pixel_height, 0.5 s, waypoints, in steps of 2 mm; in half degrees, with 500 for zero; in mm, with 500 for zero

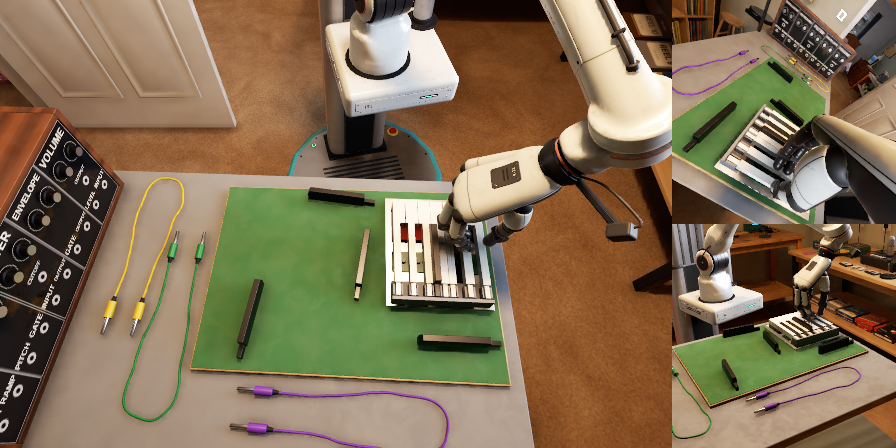R 231 611 300, 14 99 -1, -99 14 10, 16, tips 21 46 177, 33 82 177, 9 85 177, -14 57 94, -30 55 85. Camera 1545, -2 88 48, 100 3 0

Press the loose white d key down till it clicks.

R473240462501500500505t501502499i500508502m500502501r500500500l501500499
